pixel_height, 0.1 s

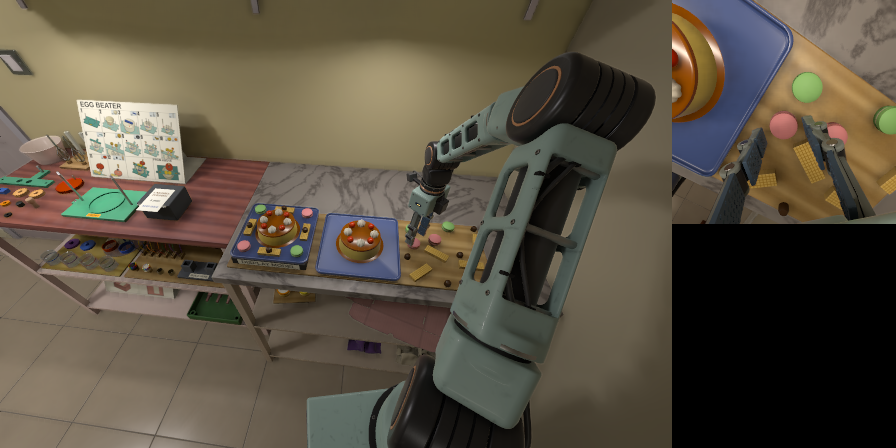R 251 629 555, 0 100 -1, 75 1 66, 51. Base. Camera 695, 0 72 69, 100 0 0

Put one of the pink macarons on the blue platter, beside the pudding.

R415235058 B500500500
